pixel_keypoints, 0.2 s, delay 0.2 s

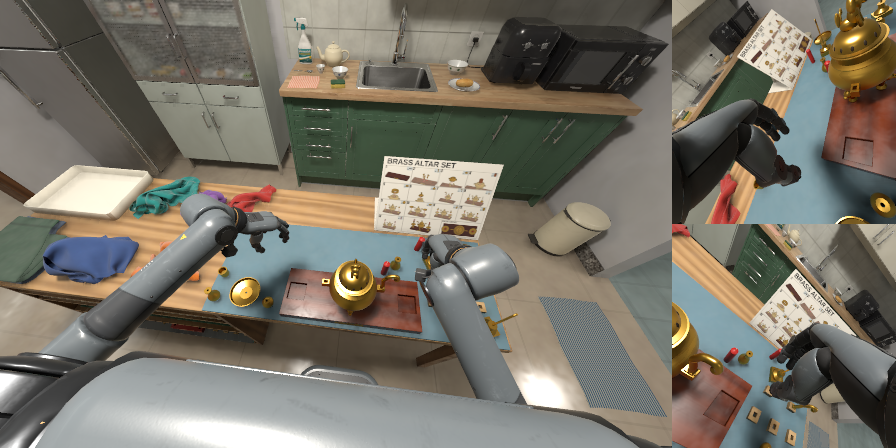R 242 102 575, 7 58 81, 10 -81 58, 31, tips 16 23 124, 26 71 125, 6 71 125, -13 40 66. L -186 56 658, -1 60 80, -79 49 -38, 52, tips 17 -12 123, 27 -81 125, 6 -81 125, -13 -40 66. Base. Camera 772, 0 -60 -80

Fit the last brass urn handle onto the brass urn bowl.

R640526594622572579618548576i500500500m500501499r500500500 L426488501424537498448516503t500500500i500500500m500500500r500500499 B500500500
